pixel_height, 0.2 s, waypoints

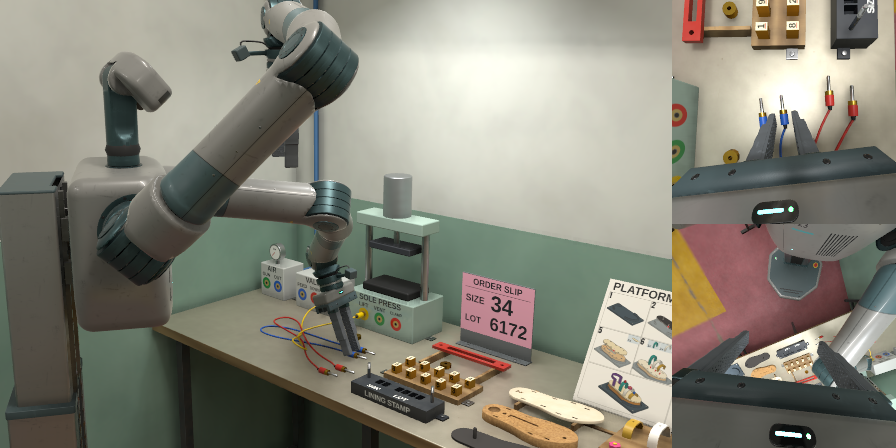R -99 229 1512, 0 100 0, -25 0 97, 128. L 42 807 1942, 30 93 -21, -57 0 -82, 29. Base. Camera 832, 0 23 97, 100 0 0

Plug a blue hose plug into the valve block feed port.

R283155602500500500500 L350350017500500500500 B500500500
